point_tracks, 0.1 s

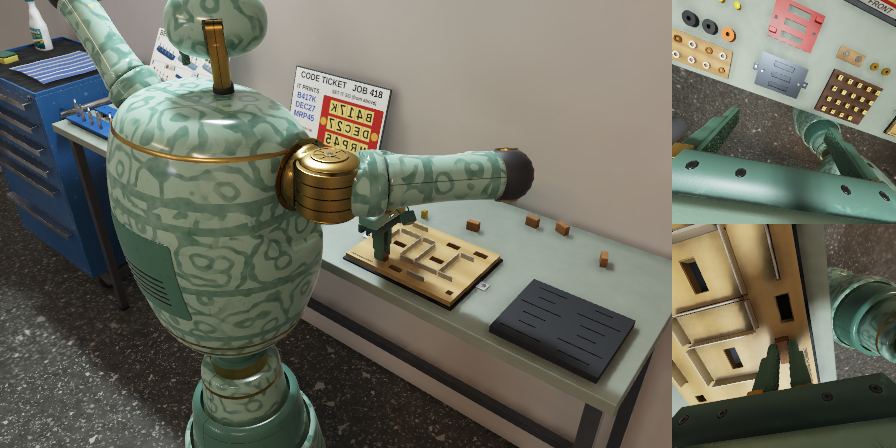R 104 64 1339, 3 84 54, -66 42 -62, 13. L -340 -410 1515, 4 84 54, 83 28 -49, 110. Base. Camera 1692, -3 -84 -54
0: (381.7, 205.5, 1.275)
1: (385.6, 247.9, 1.350)
2: (376.6, 254.5, 1.329)
10: (194.0, 13.9, 1.450)
11: (220.4, 66.1, 1.483)
12: (183.8, 58.8, 1.546)
base: (0.000, 0.000, 0.000)

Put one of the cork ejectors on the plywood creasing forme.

0: (381.7, 207.2, 1.277)
1: (383.8, 250.7, 1.348)
2: (378.4, 254.7, 1.336)
10: (193.9, 13.8, 1.450)
11: (220.3, 66.1, 1.483)
12: (183.7, 58.8, 1.546)
base: (0.000, 0.000, 0.001)
